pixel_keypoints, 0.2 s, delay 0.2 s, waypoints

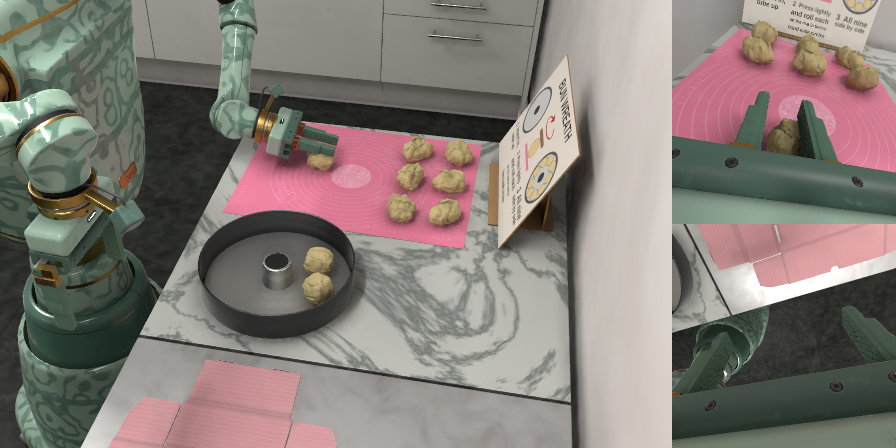R -288 69 941, 1 77 64, -26 62 -74, 110. L -11 -160 1627, 96 26 1, -17 63 -76, 30. Base. Camera 964, 0 -77 -64

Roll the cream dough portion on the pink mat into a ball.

R234467500281533500228645500 L461389475517423475521402476 B500500500
